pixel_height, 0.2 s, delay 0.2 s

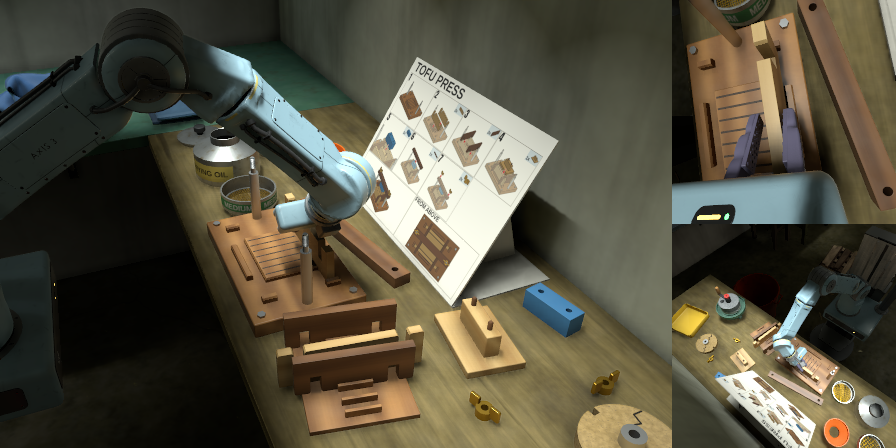R -43 589 930, -27 73 63, 92 1 39, 24. Camera 669, 0 54 84, 100 0 0

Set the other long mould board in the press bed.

R310199131500505500499
